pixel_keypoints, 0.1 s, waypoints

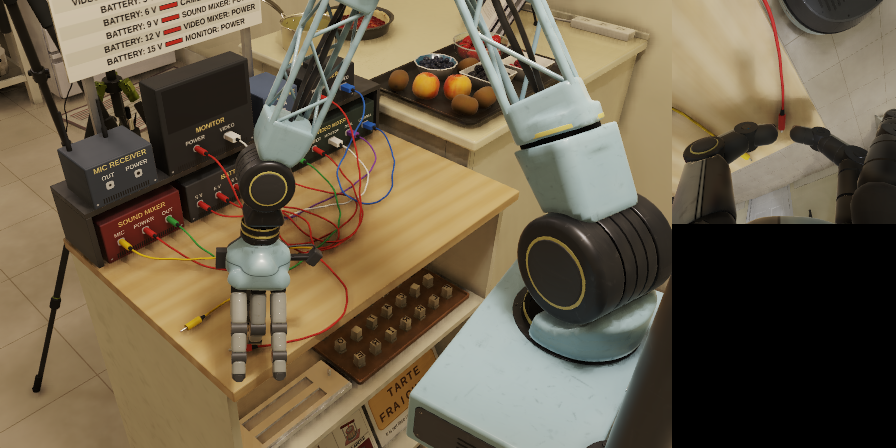R -139 172 1097, -13 87 48, 19 49 -85, 14, tips 0 -20 158, 30 125 157, 0 17 160, -30 125 157. Camera 832, 0 -81 -59

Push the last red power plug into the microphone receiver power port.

R424589519418668516420684521t500500500i500500500m500501500r500499500
